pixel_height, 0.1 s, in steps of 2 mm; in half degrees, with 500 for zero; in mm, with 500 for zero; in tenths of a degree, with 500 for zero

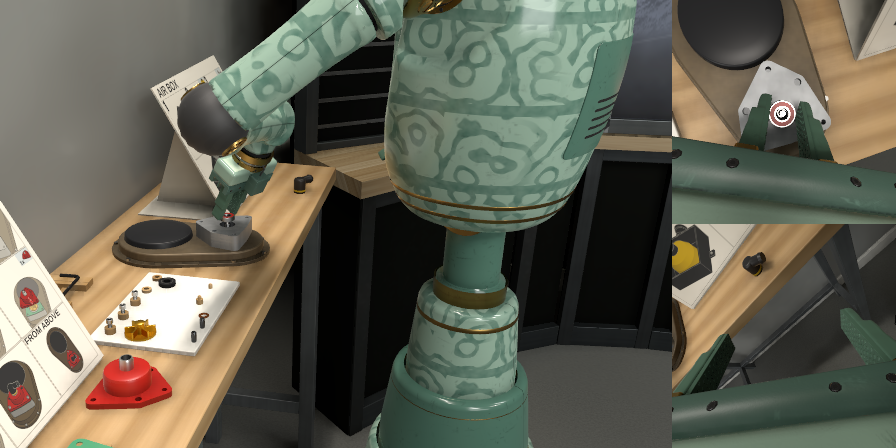R 151 469 1598, -77 62 16, 47 39 79, 110. L -181 482 1274, -38 88 29, 61 0 79, 27. Base. Camera 1422, 1 37 93, 100 -4 0

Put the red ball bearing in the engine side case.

R395158477 L225211467501500500473 B500500500
